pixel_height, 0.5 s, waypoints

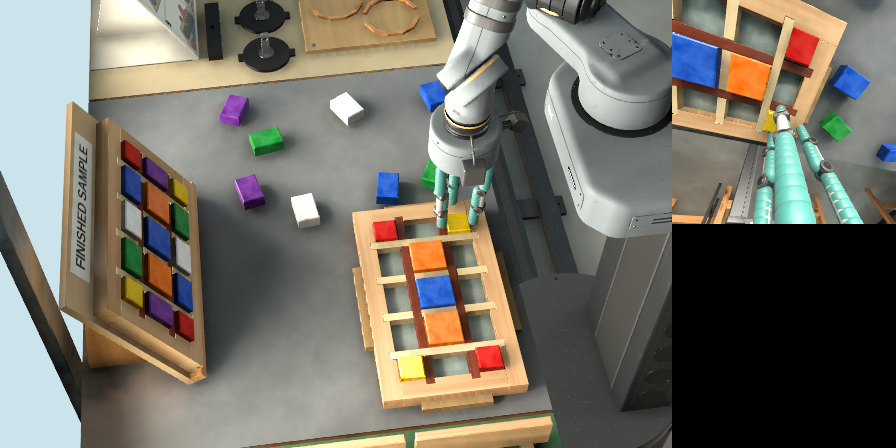R 153 1311 1008, -1 100 0, -92 0 39, 40. Base. Camera 1351, -2 80 60, 100 2 0

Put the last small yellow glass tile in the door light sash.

R455210038500500500515 B500500500
